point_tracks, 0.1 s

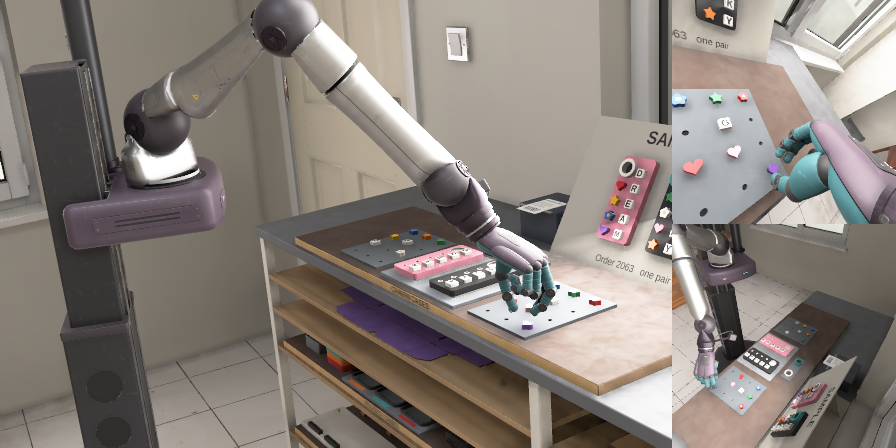R 303 130 1462, 10 95 29, 91 3 -42, 21, tips 15 29 125, 23 65 125, 7 65 125, -10 40 66, -21 39 59. Base. Camera 639, -10 -95 -29
0: (520.6, 232.8, 1.428)
1: (510.9, 302.8, 1.471)
2: (536.2, 304.5, 1.454)
3: (0.015, 0.029, 0.125)
4: (0.023, 0.065, 0.125)
5: (0.007, 0.065, 0.125)
6: (-0.010, 0.040, 0.066)
7: (-0.021, 0.039, 0.059)
base: (0.000, 0.000, 0.000)

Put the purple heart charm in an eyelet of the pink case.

0: (522.1, 242.1, 1.427)
1: (512.8, 312.1, 1.469)
2: (538.2, 313.3, 1.454)
3: (0.015, 0.029, 0.124)
